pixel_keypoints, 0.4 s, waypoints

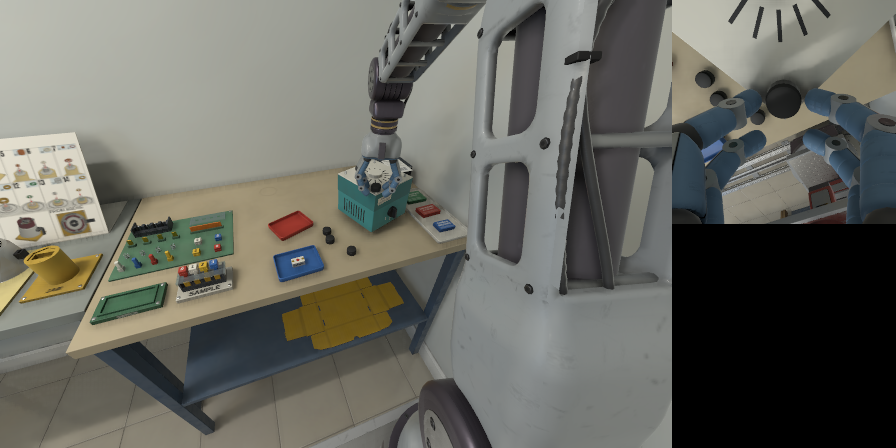R 107 -96 652, 0 78 63, 99 9 -10, 33, tips 19 -24 147, 18 24 146, -18 24 146, -18 -24 146. Base. Head -19 39. Camera 503, 0 -78 -63

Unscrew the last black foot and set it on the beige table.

R538376513529437530539448492t500500500i500501500m500500500r500500500 B500500500 E498500
